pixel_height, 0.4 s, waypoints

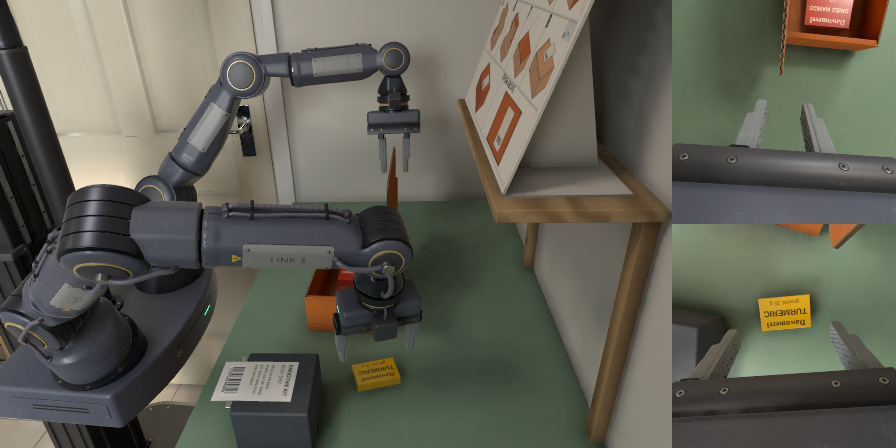R 24 518 585, -4 97 26, 98 0 18, 94. L 101 402 1027, -2 98 -22, -99 1 16, 36. Base. Camera 603, -3 46 89, 100 7 0

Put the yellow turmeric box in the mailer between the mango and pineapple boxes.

R376359046499499501500 L394166201 B500500500
